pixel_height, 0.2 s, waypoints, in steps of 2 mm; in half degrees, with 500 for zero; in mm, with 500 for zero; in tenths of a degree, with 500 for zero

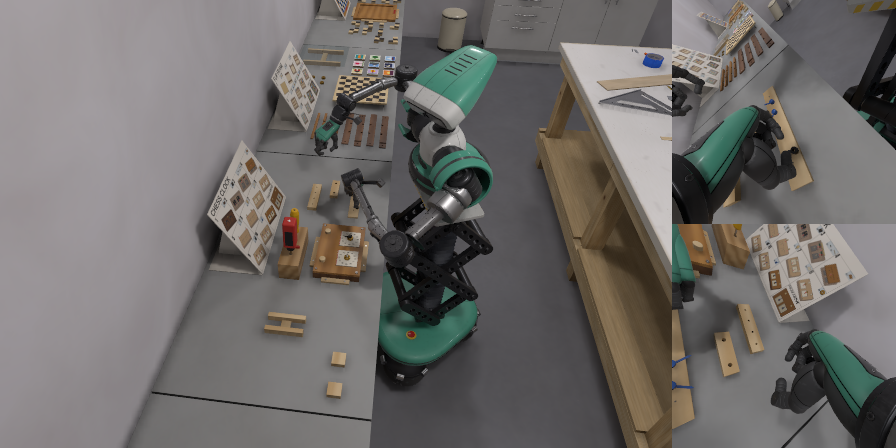R -32 1160 1676, -1 100 1, -81 0 -58, 16, tips 17 25 107, 17 69 108, 6 43 74, -10 41 66, -22 39 60. L 89 1247 1472, 0 100 -1, -13 -1 -99, 10, tips 17 -29 106, 17 -65 108, 7 -43 74, -10 -40 66, -21 -39 60. Base. Camera 2155, 0 68 73, 100 -1 0

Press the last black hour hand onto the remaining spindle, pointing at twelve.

R326153497500500500499t500500500i500500500m500501499r500500499l500500500 L356202453502500500499t500500500i500500500m500500500r500500500l500500500 B500500500
